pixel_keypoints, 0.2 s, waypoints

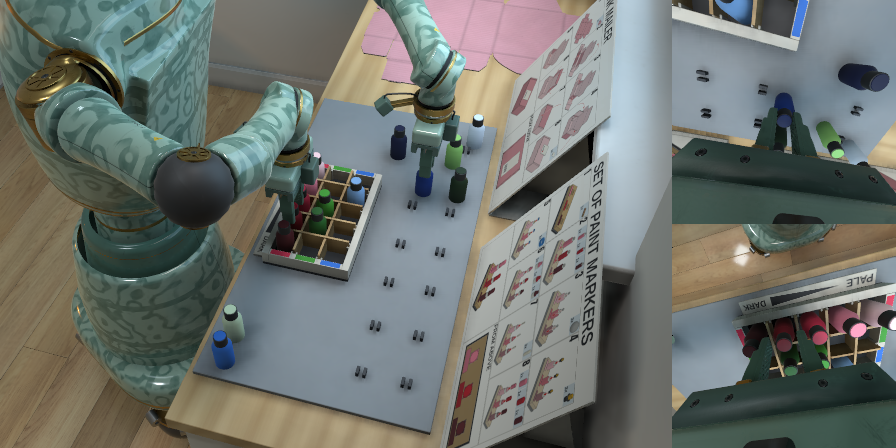R -73 -29 1253, 1 67 74, 28 -71 64, 36. L 164 -105 1324, 1 68 73, 28 -70 65, 20. Base. Camera 983, -1 -68 -74

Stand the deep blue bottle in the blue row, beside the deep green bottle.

R451381475450479476460445477 L596311483592384482589402484 B500500500
